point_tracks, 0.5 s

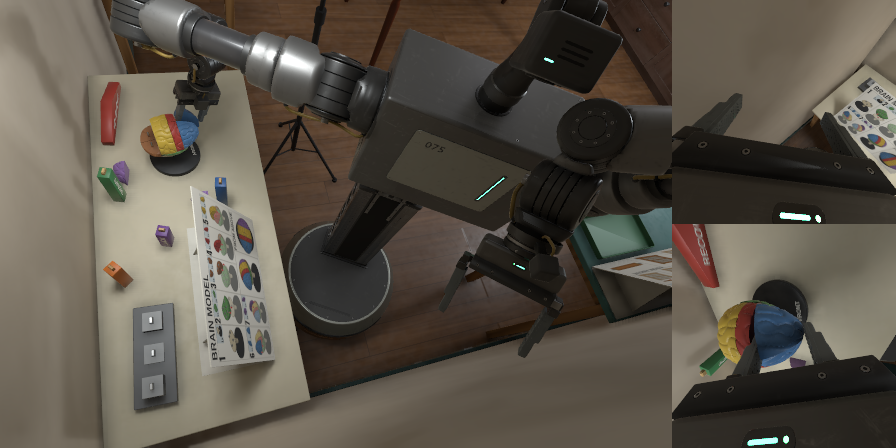R -425 -312 1145, -48 48 73, 76 -18 62, 54. L 215 145 571, -34 88 33, -83 -44 35, 110. Base. Camera 1955, 21 -38 -90
0: (198.3, 85.5, 1.057)
1: (176.1, 116.0, 1.122)
2: (201.3, 115.7, 1.168)
10: (523.9, 252.3, 0.531)
11: (441.7, 300.2, 0.593)
12: (527.6, 348.0, 0.548)
base: (0.000, 0.000, 0.000)

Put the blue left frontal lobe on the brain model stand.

0: (200.6, 90.4, 1.060)
1: (176.5, 118.5, 1.124)
2: (200.6, 118.6, 1.170)
10: (523.8, 252.3, 0.531)
11: (441.6, 300.2, 0.593)
12: (527.4, 348.1, 0.548)
